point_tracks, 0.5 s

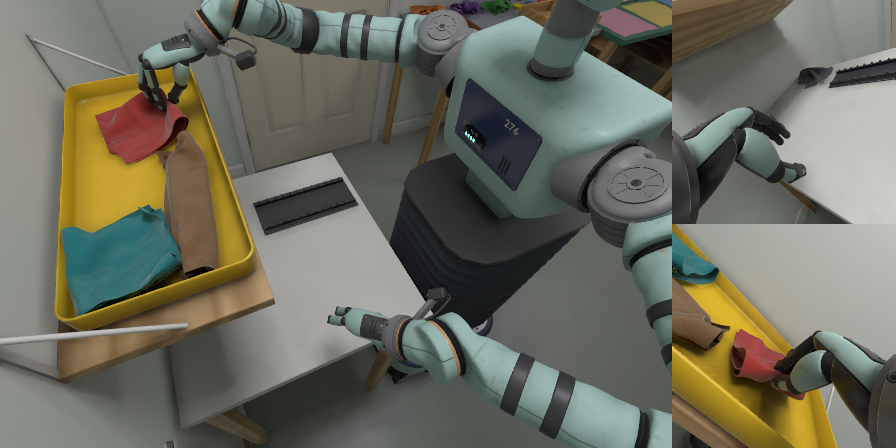R -284 -197 551, -38 67 64, -83 6 -55, 0, tips 9 30 105, 18 40 105, 4 43 106. L 34 177 613, -13 29 95, 96 27 5, 40, tips 13 -13 105, 18 -66 105, 3 -66 106. Base. Camera 709, 3 -59 -80
0: (166.0, 26.2, 0.475)
1: (168.5, 103.6, 0.557)
2: (154.8, 101.9, 0.546)
3: (0.009, 0.030, 0.105)
4: (0.018, 0.040, 0.105)
5: (0.004, 0.043, 0.106)
10: (368.2, 318.7, 0.500)
11: (369.5, 324.3, 0.615)
12: (337.8, 315.8, 0.612)
13: (0.013, -0.013, 0.105)
14: (0.018, -0.066, 0.105)
15: (0.003, -0.066, 0.106)
base: (0.000, 0.000, 0.000)

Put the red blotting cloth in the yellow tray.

0: (164.1, 31.5, 0.478)
1: (178.1, 107.4, 0.568)
2: (165.0, 107.4, 0.559)
3: (0.015, 0.056, 0.095)
4: (0.015, 0.025, 0.097)
5: (0.005, 0.033, 0.101)
10: (368.3, 318.8, 0.500)
11: (369.6, 324.3, 0.615)
12: (337.8, 315.9, 0.612)
15: (0.003, -0.066, 0.105)
